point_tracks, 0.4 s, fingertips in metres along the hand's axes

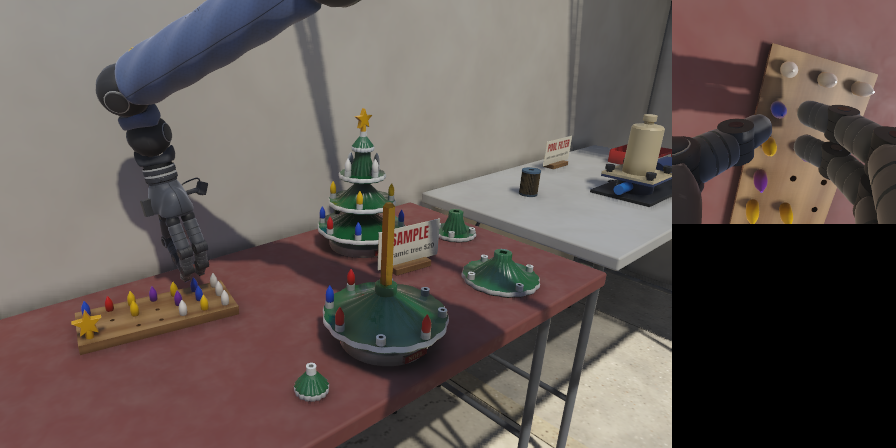R -295 84 1016, 18 94 30, 62 13 -77, 19, tips 0 -21 176, 15 20 178, -15 20 178. Base. Camera 1268, 0 -93 -37
0: (169.9, 208.4, 0.980)
1: (182.7, 263.7, 1.031)
2: (190.5, 267.4, 1.001)
3 thumb: (0.000, -0.021, 0.176)
4 index: (0.015, 0.020, 0.178)
5 middle: (-0.015, 0.020, 0.178)
base: (0.000, 0.000, 0.000)

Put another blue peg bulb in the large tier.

0: (170.7, 221.6, 0.988)
1: (183.5, 275.7, 1.039)
2: (191.1, 279.7, 1.010)
3 thumb: (0.000, -0.021, 0.177)
